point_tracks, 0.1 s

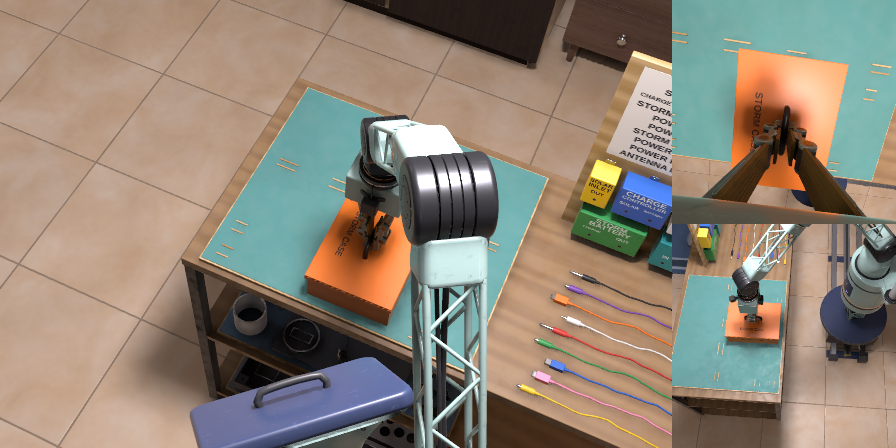R 79 29 2000, -4 54 84, 91 36 -19, 10. Base. Camera 2612, 4 -54 -84
0: (376.4, 204.9, 1.899)
1: (365.8, 233.9, 2.003)
2: (378.6, 239.0, 1.997)
base: (0.000, 0.000, 0.000)

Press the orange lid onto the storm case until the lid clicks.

0: (376.4, 204.5, 1.898)
1: (368.0, 234.4, 2.000)
2: (376.6, 237.8, 1.997)
